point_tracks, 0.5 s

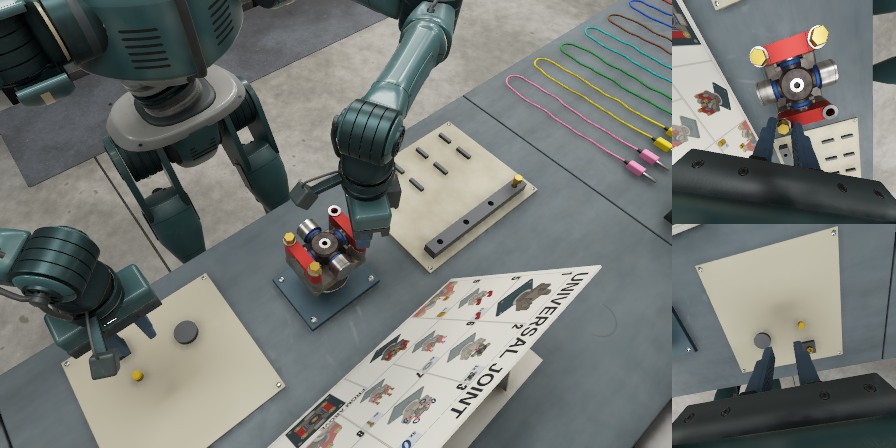R -275 156 613, -1 56 83, -78 52 -35, 27. L 38 13 668, 0 55 84, -14 -83 54, 22. Base. Camera 716, 1 -55 -83
0: (95.7, 300.5, 0.513)
1: (150.0, 326.4, 0.621)
2: (117.6, 347.5, 0.605)
10: (364.7, 181.4, 0.567)
11: (357.8, 219.8, 0.679)
12: (362.7, 243.5, 0.656)
base: (0.000, 0.000, 0.000)

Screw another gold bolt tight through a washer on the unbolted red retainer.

10: (364.5, 181.5, 0.567)
11: (354.6, 224.5, 0.675)
12: (365.8, 238.8, 0.661)
